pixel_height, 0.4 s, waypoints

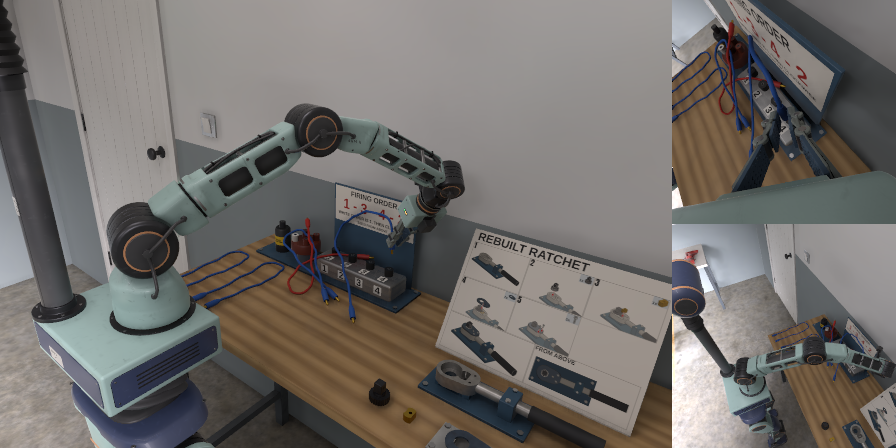R 169 558 1188, -31 78 54, 90 6 43, 14. Base. Camera 737, 0 40 92, 100 -1 0

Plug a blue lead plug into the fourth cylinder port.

R393248149503501503486 B499500500
